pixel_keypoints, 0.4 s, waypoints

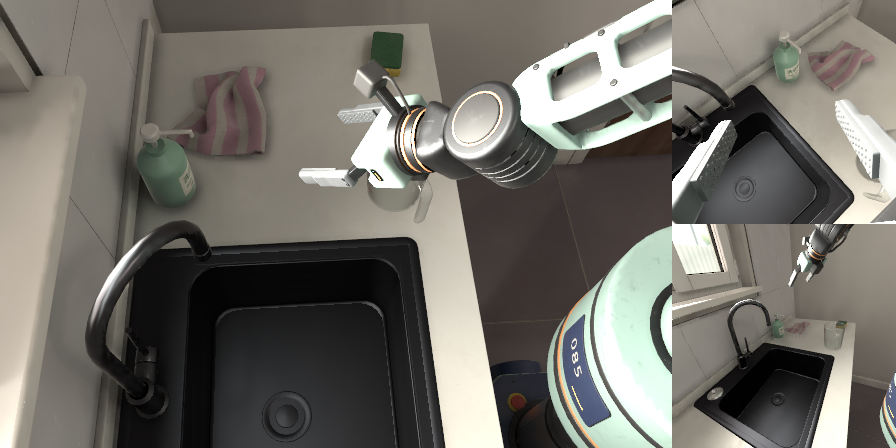R -6 -90 719, -65 -6 76, 49 -80 35, 80. Camera 1809, 1 -47 -88

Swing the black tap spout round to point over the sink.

R532344542448452511458343521
